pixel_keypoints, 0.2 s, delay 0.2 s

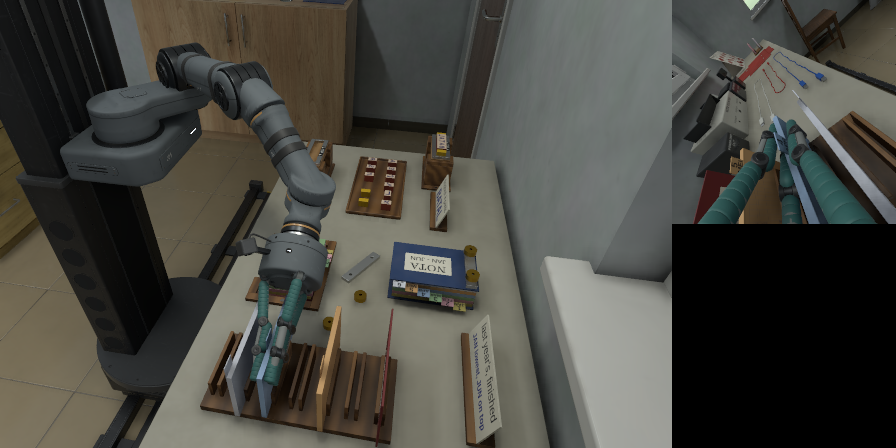R -96 210 625, -18 88 -44, -98 -13 13, 14. Base. Camera 655, 2 -78 -62

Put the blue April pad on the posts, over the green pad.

R457520504446635507432632504 B500500500
